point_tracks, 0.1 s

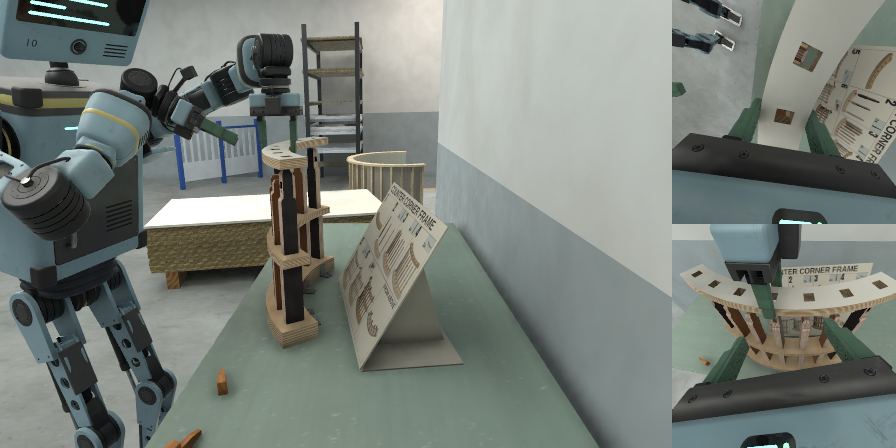R -229 -188 953, 87 42 25, 21 13 -97, 100. L -130 -172 991, 2 96 27, 100 0 -8, 56. Base. Camera 471, -2 -96 -27
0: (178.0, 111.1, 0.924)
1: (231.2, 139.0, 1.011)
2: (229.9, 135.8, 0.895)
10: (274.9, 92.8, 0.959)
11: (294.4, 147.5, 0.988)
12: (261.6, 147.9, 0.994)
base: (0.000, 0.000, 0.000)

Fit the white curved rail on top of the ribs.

0: (177.9, 111.0, 0.924)
1: (231.1, 139.0, 1.011)
2: (229.8, 135.7, 0.895)
10: (274.0, 95.2, 0.960)
11: (291.4, 149.8, 0.989)
12: (262.9, 150.1, 0.995)
